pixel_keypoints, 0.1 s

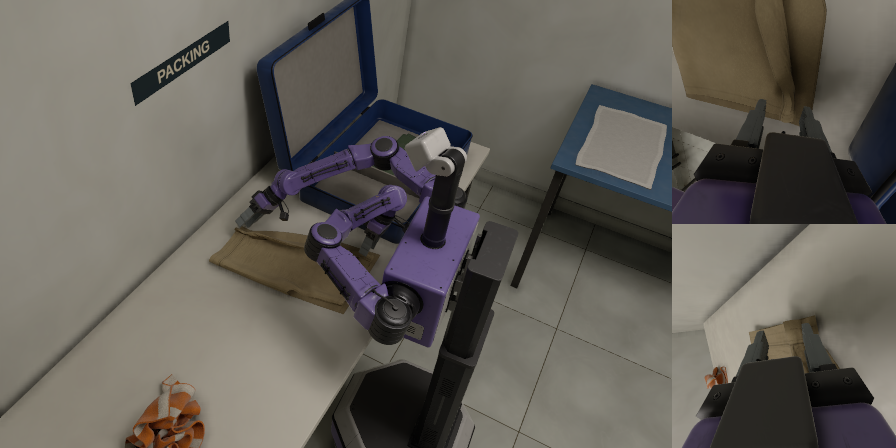R -312 -6 2086, -74 64 23, 33 3 94, 50. L 105 79 2030, -34 77 54, 46 -36 81, 50. Base. Camera 1535, 5 -71 -70

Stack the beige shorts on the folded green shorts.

R436452500405485498417487502 L544485493537518498527534495 B500500500
